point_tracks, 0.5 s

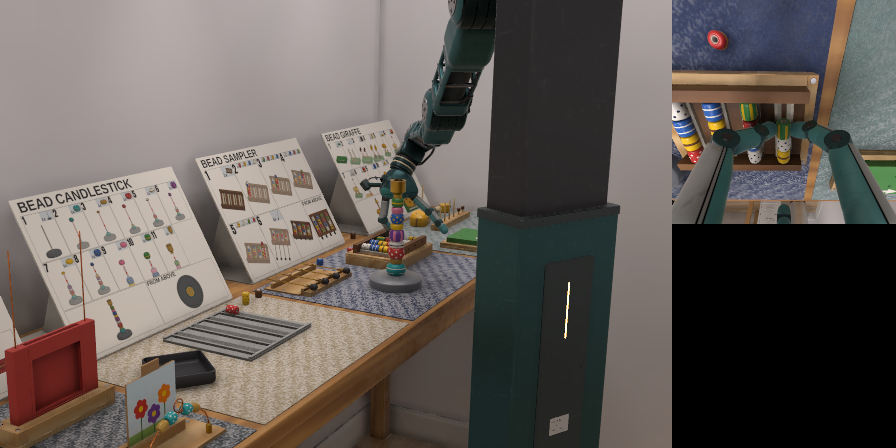R 159 24 2163, 5 98 19, 85 -15 51, 83, tips 0 -18 153, 15 8 153, -100 58 134. Base. Camera 560, 1 -97 -23
0: (397.7, 184.5, 2.139)
1: (382.4, 235.8, 2.137)
2: (416.5, 229.4, 2.189)
3: (0.000, -0.018, 0.153)
4: (0.015, 0.008, 0.153)
5: (-0.100, 0.058, 0.134)
base: (0.000, 0.000, 0.000)

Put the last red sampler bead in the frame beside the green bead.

0: (397.8, 184.4, 2.139)
1: (381.1, 235.9, 2.135)
2: (417.9, 229.0, 2.191)
3: (0.000, -0.024, 0.152)
4: (0.020, 0.012, 0.153)
5: (-0.100, 0.058, 0.133)
